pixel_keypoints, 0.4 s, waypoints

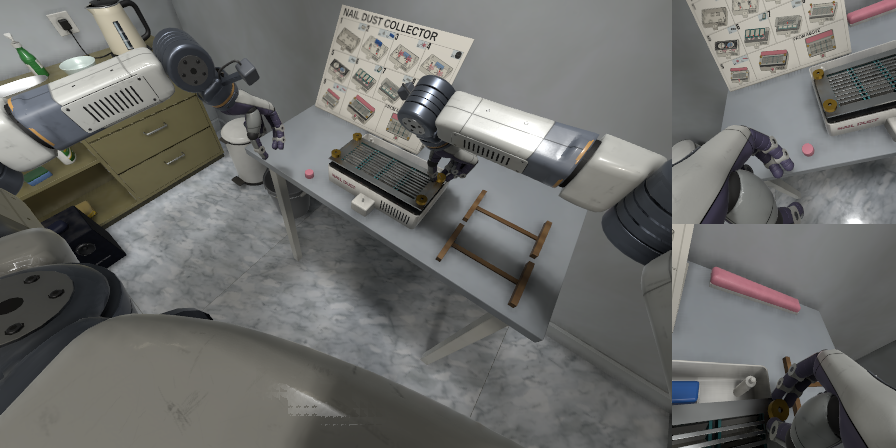R 244 -113 604, 1 58 82, 96 -23 15, 17, tips 15 31 124, 24 62 125, 6 64 125, -10 43 56, -22 42 51. L -148 -172 589, 16 75 64, -41 64 -65, 34, tips 14 -22 124, 24 -72 126, 6 -72 126, -10 -40 66, -21 -39 60. Base. Head 23 54. Camera 519, 0 -58 -81

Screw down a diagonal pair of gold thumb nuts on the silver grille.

R622360499599428501607425497t500509497i499494498m500496499r500499500l501499502 L436284476443380490455360498t500499500m500500500r500500500l500499500 B500500500 E496500
